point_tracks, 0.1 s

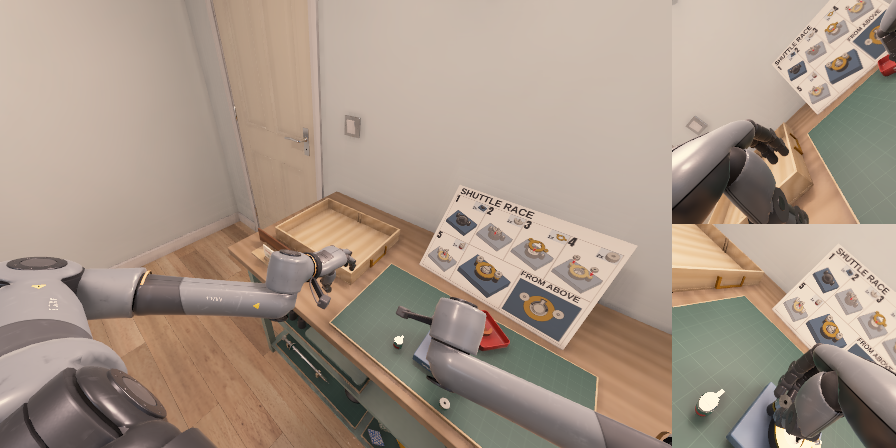R 237 267 605, -2 83 56, 54 -47 70, 10, tips 12 34 123, 25 59 124, 6 63 124, -13 40 59. L 8 142 692, 13 59 80, -64 67 -38, 69, tips 16 -4 124, 27 -89 125, 6 -89 125, -13 -40 67. Camera 1439, 0 -82 -57
0: (448.4, 302.5, 0.538)
1: (433.2, 340.4, 0.595)
2: (436.5, 330.4, 0.616)
3: (0.012, 0.034, 0.123)
4: (0.025, 0.059, 0.124)
5: (0.006, 0.063, 0.124)
6: (-0.013, 0.040, 0.059)
10: (331.6, 253.8, 0.596)
11: (327.2, 287.9, 0.675)
12: (348.0, 263.6, 0.709)
13: (0.016, -0.004, 0.124)
14: (0.027, -0.089, 0.125)
15: (0.006, -0.089, 0.125)
16: (-0.013, -0.040, 0.067)

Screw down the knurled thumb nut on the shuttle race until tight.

0: (449.6, 302.2, 0.537)
1: (434.2, 337.6, 0.600)
2: (438.3, 332.2, 0.611)
3: (0.021, 0.056, 0.114)
4: (0.024, 0.051, 0.121)
5: (0.006, 0.052, 0.120)
6: (-0.013, 0.041, 0.057)
10: (331.9, 253.9, 0.595)
11: (327.4, 288.1, 0.674)
12: (348.4, 263.6, 0.708)
14: (0.028, -0.090, 0.125)
16: (-0.013, -0.041, 0.066)
